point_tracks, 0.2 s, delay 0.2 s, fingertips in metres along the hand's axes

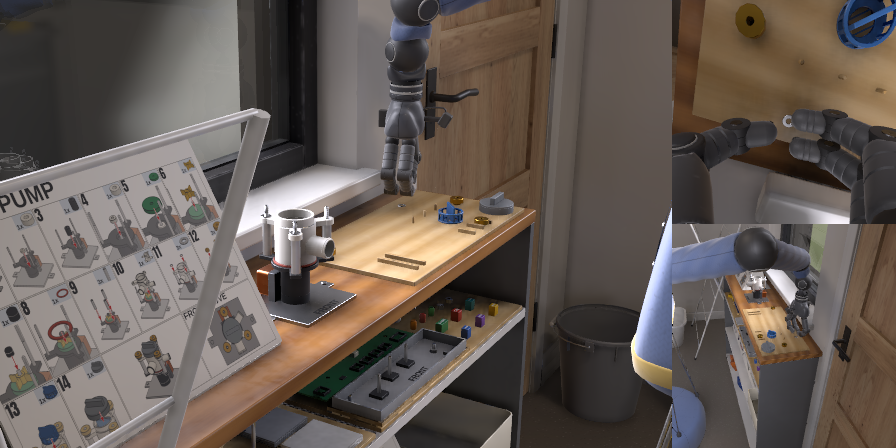R 127 -61 1872, 0 95 32, -29 30 -91, 12, tips 0 -18 159, 15 16 160, -15 16 160. Camera 1427, 0 -95 -32
0: (404.3, 127.9, 1.833)
1: (404.8, 188.2, 1.886)
2: (400.9, 192.9, 1.857)
3 thumb: (0.000, -0.018, 0.159)
4 index: (0.015, 0.016, 0.160)
5 middle: (-0.015, 0.016, 0.160)

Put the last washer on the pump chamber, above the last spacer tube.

0: (406.0, 129.2, 1.826)
1: (406.7, 189.4, 1.881)
2: (402.4, 194.6, 1.849)
3 thumb: (0.000, -0.020, 0.159)
4 index: (0.015, 0.018, 0.160)
5 middle: (-0.015, 0.018, 0.160)
